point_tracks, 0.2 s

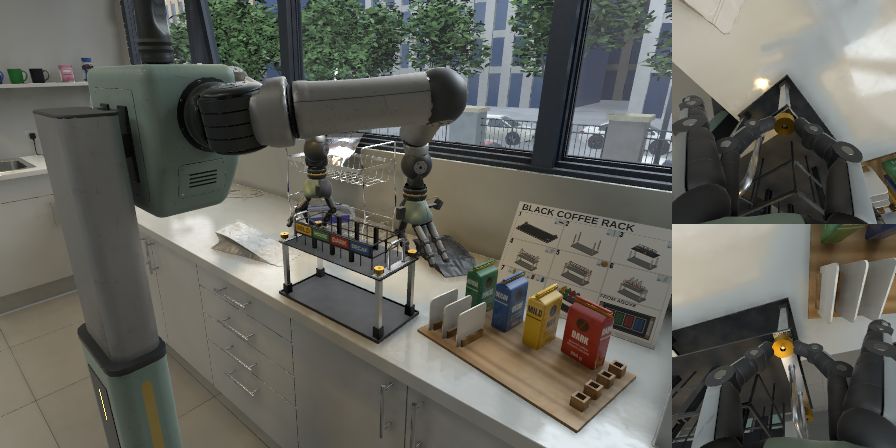R 203 71 1130, 1 94 34, 58 27 -77, 18, tips 0 -20 144, 23 94 136, 0 16 146, -23 92 137. L -56 -8 1362, 2 94 34, 100 -4 6, 18, tips 0 19 144, 23 -91 138, 0 -16 146, -23 -92 137. Base. Camera 661, -2 -94 -34
0: (413.2, 206.9, 1.089)
1: (405.9, 247.5, 1.145)
2: (416.2, 252.1, 1.116)
3: (0.000, -0.020, 0.144)
4: (0.023, 0.094, 0.136)
5: (0.000, 0.016, 0.146)
6: (-0.023, 0.092, 0.137)
10: (316.3, 184.5, 1.321)
11: (323.3, 220.4, 1.364)
12: (311.6, 220.9, 1.361)
13: (0.000, 0.019, 0.144)
14: (0.023, -0.091, 0.138)
15: (0.000, -0.016, 0.146)
16: (-0.023, -0.092, 0.137)
base: (0.000, 0.000, 0.000)

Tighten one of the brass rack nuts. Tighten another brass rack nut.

0: (413.0, 206.9, 1.090)
1: (409.8, 248.0, 1.141)
2: (412.5, 251.5, 1.120)
3: (0.000, -0.012, 0.141)
4: (0.023, 0.090, 0.139)
5: (0.000, 0.004, 0.142)
6: (-0.023, 0.085, 0.141)
10: (316.1, 184.3, 1.321)
11: (320.5, 221.0, 1.359)
12: (314.1, 220.1, 1.367)
13: (0.000, 0.009, 0.140)
14: (0.023, -0.089, 0.140)
15: (0.000, -0.001, 0.140)
16: (-0.023, -0.085, 0.141)
